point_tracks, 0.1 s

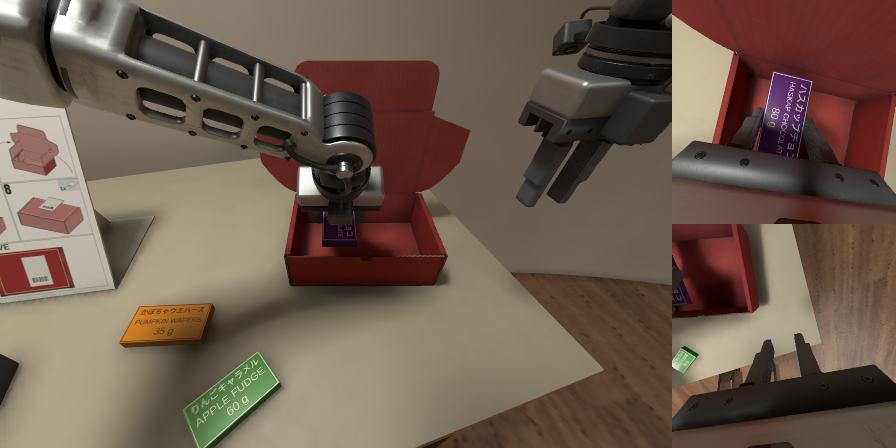R 236 -36 300, 0 74 67, 99 -12 12, 30. L 5 -14 454, -1 34 94, 100 -1 1, 55. Base. Head -10 42. Camera 378, 0 -74 -67
0: (621.1, 71.2, 0.219)
1: (524.6, 193.1, 0.297)
2: (564.0, 188.7, 0.303)
10: (339.6, 180.0, 0.341)
11: (359.9, 214.7, 0.454)
12: (316.0, 214.9, 0.453)
base: (0.000, 0.000, 0.000)
head: (-0.170, 0.731)

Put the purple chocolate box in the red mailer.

10: (338.4, 206.0, 0.369)
11: (357.1, 232.5, 0.482)
12: (317.4, 232.8, 0.481)
